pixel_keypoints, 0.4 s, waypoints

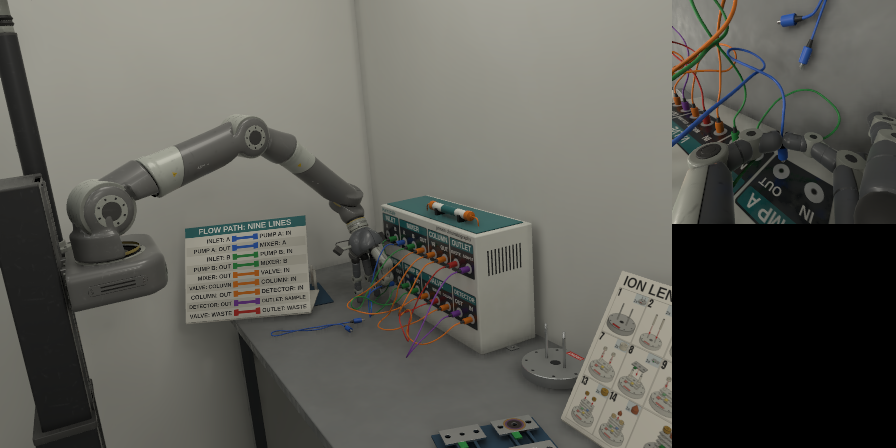R 134 176 1743, 38 90 -22, -33 36 87, 0, tips 0 -14 158, 30 112 167, 0 8 160, -30 112 166. Base. Camera 689, -11 -96 -25

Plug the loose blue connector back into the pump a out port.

R529532499548587498544592502t500502498i500500500m500494497r500500500 B500500500
